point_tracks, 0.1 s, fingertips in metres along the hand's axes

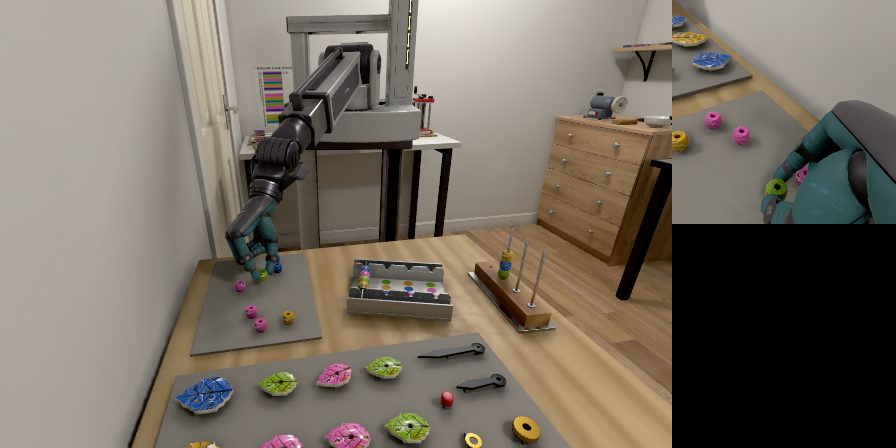R -134 83 640, 29 95 6, -77 27 -58, 0, tips 15 36 121, 16 62 122, 7 34 82, -8 30 74, -17 31 65. Camera 372, -2 -92 -40
0: (240.7, 205.6, 0.632)
1: (266.0, 267.2, 0.646)
2: (256.2, 271.1, 0.634)
3 thumb: (0.015, 0.036, 0.121)
4 index: (0.016, 0.062, 0.122)
5 middle: (0.007, 0.034, 0.082)
6 ring: (-0.008, 0.030, 0.074)
7 little: (-0.017, 0.031, 0.065)

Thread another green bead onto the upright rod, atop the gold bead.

0: (253.7, 191.3, 0.619)
1: (280.8, 253.7, 0.634)
2: (271.0, 257.7, 0.623)
3 thumb: (0.016, 0.047, 0.117)
4 index: (0.018, 0.051, 0.119)
5 middle: (0.007, 0.032, 0.078)
6 ring: (-0.008, 0.029, 0.070)
7 little: (-0.016, 0.030, 0.061)
